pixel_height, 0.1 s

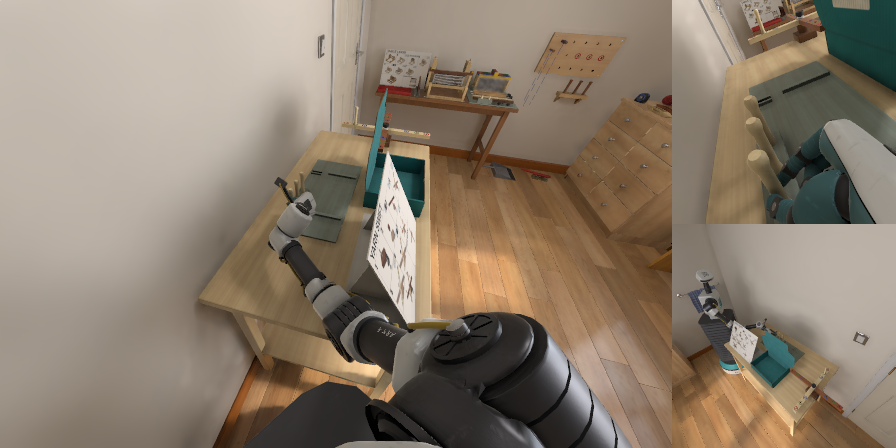R -133 556 666, -57 58 59, 72 0 69, 1, tips 15 36 124, 16 60 125, 6 45 67, -10 41 59, -21 40 53. Base. Head -40 42. Camera 622, 2 70 71, 100 -3 0

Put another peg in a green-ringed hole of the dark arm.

R291199074500500500499t501512496i502488496m500500497r500501499l500501499 B500500500 E500500
